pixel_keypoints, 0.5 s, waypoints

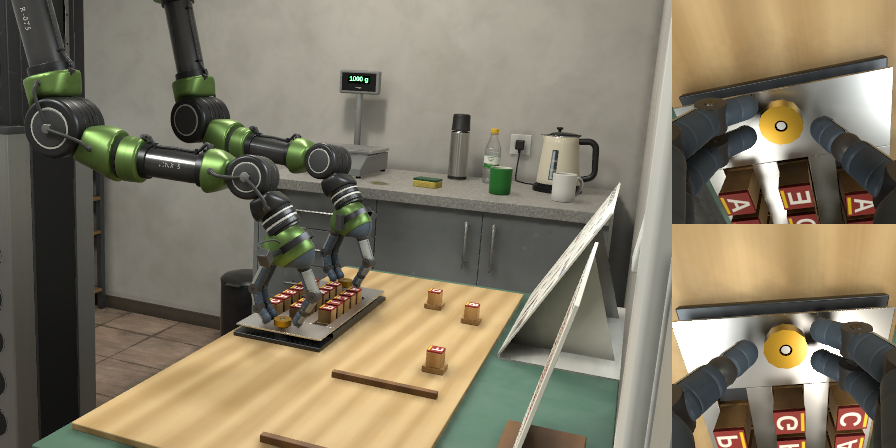R -88 152 1206, -8 98 20, -93 -15 33, 34, tips 0 -26 145, 12 25 147, -12 25 147. L 22 106 1460, -8 97 21, 76 19 -61, 35, tips 0 26 145, 12 -25 146, -12 -25 147. Base. Camera 442, 5 -98 -19

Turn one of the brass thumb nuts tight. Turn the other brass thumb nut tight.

R452531500454637503439631497t500506499i500494499m500493499 L514493500514581505504576495t500490500i500505500m500506500 B501500500
